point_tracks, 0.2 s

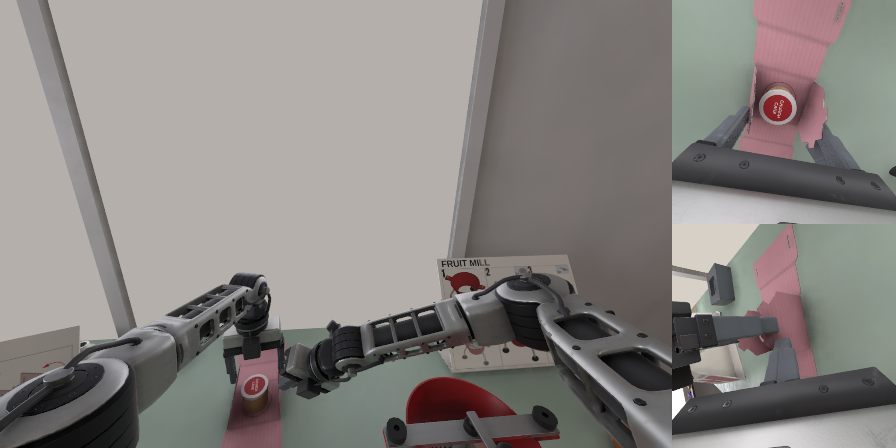R -111 346 509, -65 61 46, 76 56 33, 0. L -175 331 525, 1 96 27, 98 -6 21, 92. Base. Camera 553, 0 -96 -27
0: (318.2, 363.7, 0.454)
1: (280.2, 380.3, 0.506)
2: (287.9, 383.4, 0.512)
10: (251.6, 325.1, 0.493)
11: (282.4, 365.6, 0.537)
12: (230.3, 375.4, 0.513)
base: (0.000, 0.000, 0.000)

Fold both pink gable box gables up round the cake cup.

0: (326.9, 353.6, 0.458)
1: (286.9, 373.0, 0.505)
2: (300.4, 378.1, 0.517)
10: (251.3, 325.4, 0.493)
11: (277.4, 366.8, 0.535)
12: (234.9, 374.8, 0.516)
